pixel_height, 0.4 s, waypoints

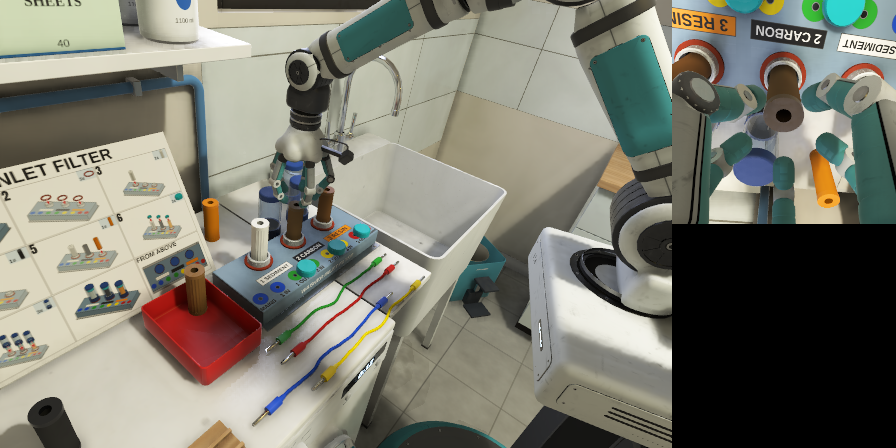R -21 426 715, 0 100 -1, -100 0 -9, 52, tips 0 -34 146, 32 -10 147, 20 27 146, -20 27 146, -32 -11 147. Base. Camera 599, 8 57 82, 99 -14 0

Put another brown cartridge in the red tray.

R296200152500497500493t500505500i495502500m497496500r503497500l505502500 B500500500
